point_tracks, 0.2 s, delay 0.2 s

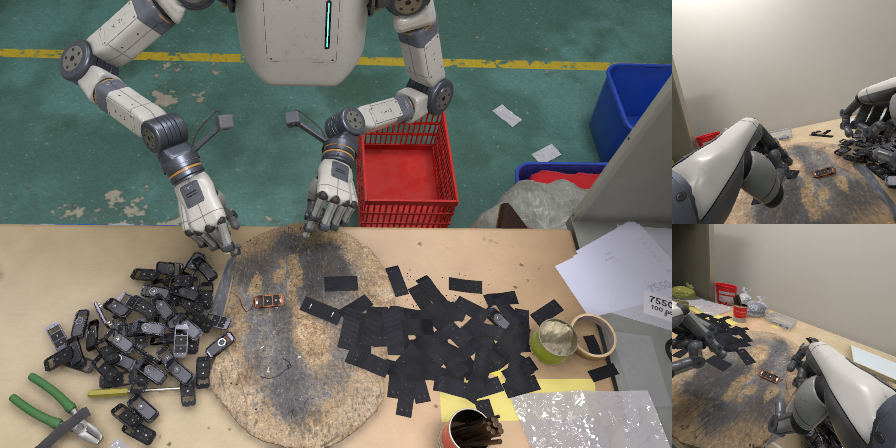R -170 29 1017, 44 63 64, 19 64 -75, 27, tips 16 17 106, 16 76 107, 6 43 74, -10 40 66, -21 39 59. L -50 16 1024, -41 90 18, -24 -30 92, 0, tips 21 -44 80, 17 -48 125, 6 -44 75, -10 -40 67, -22 -39 60. Camera 980, 5 -53 -85
0: (198.2, 194.6, 0.940)
1: (237.6, 231.0, 1.035)
2: (239.2, 248.8, 0.999)
3: (0.016, 0.017, 0.106)
4: (0.016, 0.076, 0.107)
5: (0.006, 0.043, 0.074)
6: (-0.010, 0.040, 0.066)
7: (-0.021, 0.039, 0.059)
10: (334.3, 169.9, 1.002)
11: (305.6, 230.1, 1.033)
12: (307.9, 233.6, 1.015)
13: (0.021, -0.044, 0.080)
14: (0.017, -0.048, 0.125)
15: (0.006, -0.044, 0.075)
16: (-0.010, -0.040, 0.067)
17: (-0.022, -0.039, 0.060)

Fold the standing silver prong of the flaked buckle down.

done
